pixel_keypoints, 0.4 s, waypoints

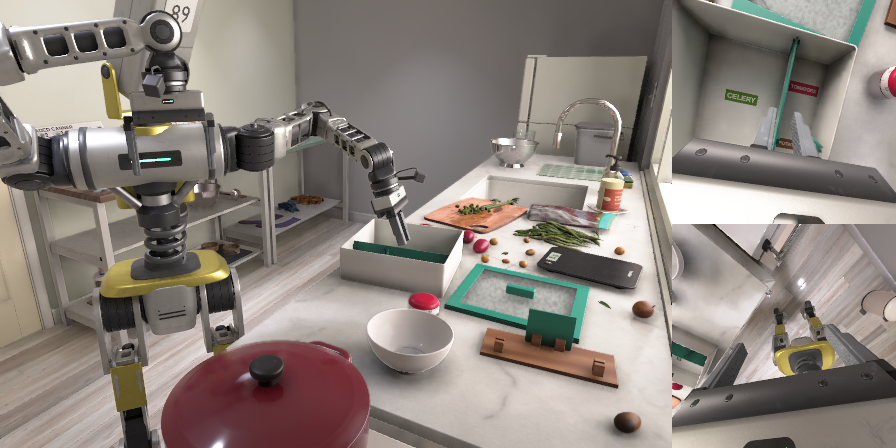R -275 -101 788, 0 95 33, -93 12 -34, 110. L 165 35 1132, 33 93 16, -41 29 -86, 22. Base. Camera 504, 0 -95 -33

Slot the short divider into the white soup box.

R331302500 L575446433589525427595515435 B500500500
